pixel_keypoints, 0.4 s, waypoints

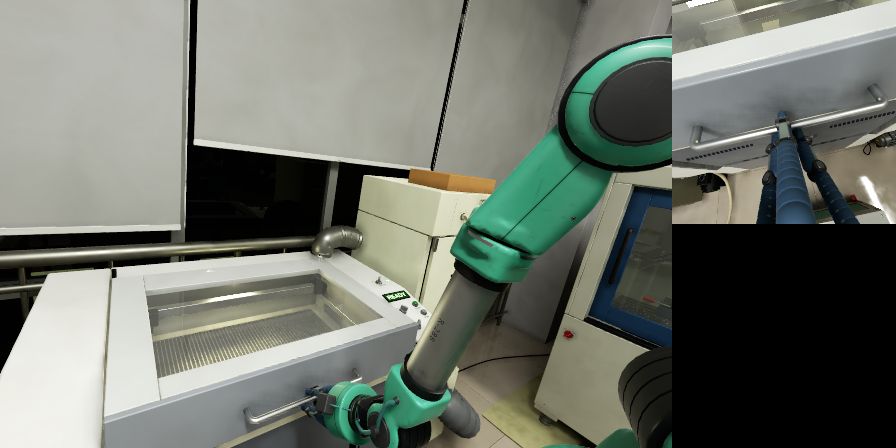R -58 420 725, -54 33 78, 61 -49 63, 23. Camera 710, 13 -96 -23

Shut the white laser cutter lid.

R503771500466781487486742513
